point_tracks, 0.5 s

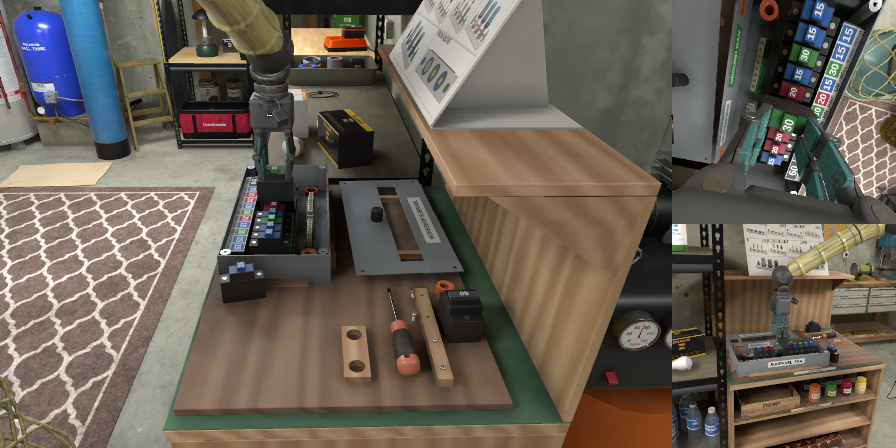R -123 -115 993, -2 87 50, -100 0 -3, 41. Camera 558, 1 -86 -50
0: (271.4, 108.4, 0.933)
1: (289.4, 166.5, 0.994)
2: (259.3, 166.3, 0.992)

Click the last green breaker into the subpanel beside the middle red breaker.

0: (270.3, 112.1, 0.936)
1: (286.0, 169.8, 0.997)
2: (261.4, 169.8, 0.996)
